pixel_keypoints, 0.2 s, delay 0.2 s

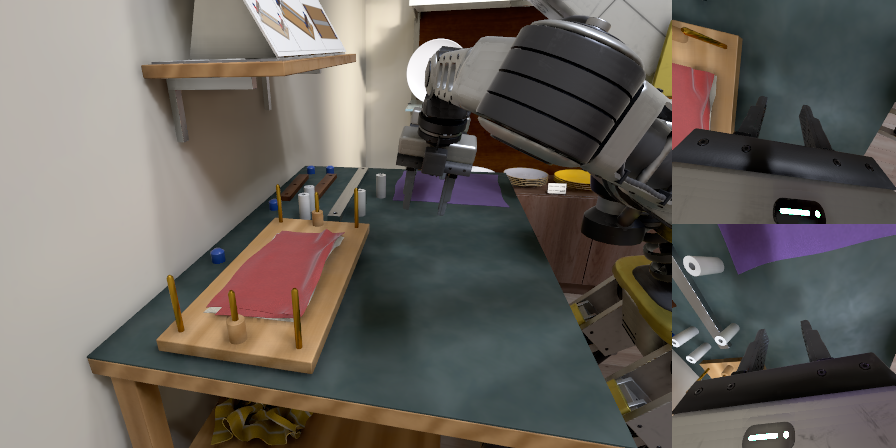R 195 -112 864, -11 90 42, 97 20 -16, 46. L 147 -34 685, -5 81 59, 97 18 -17, 46. Base. Camera 342, -3 -92 -39

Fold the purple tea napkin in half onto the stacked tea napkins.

R606329581582407576612412575 L605359604613456594576448594
